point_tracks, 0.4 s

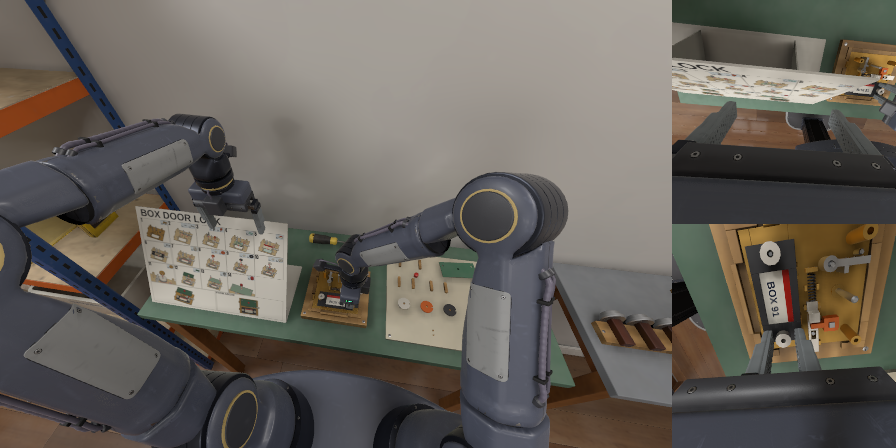R 43 217 718, 0 67 74, 19 -73 66, 25. L -234 3 586, 0 67 74, 99 11 -10, 110. Base. Camera 1589, 0 -67 -74
0: (351.9, 277.1, 0.629)
1: (348.7, 305.9, 0.703)
2: (351.0, 291.4, 0.732)
10: (217.5, 184.1, 0.497)
11: (262.0, 227.4, 0.580)
12: (209.3, 221.4, 0.593)
base: (0.000, 0.000, 0.000)

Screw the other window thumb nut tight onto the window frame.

0: (352.0, 277.4, 0.629)
1: (355.4, 304.5, 0.706)
2: (344.5, 293.5, 0.729)
10: (217.6, 184.1, 0.497)
11: (262.1, 227.4, 0.580)
12: (209.3, 221.4, 0.593)
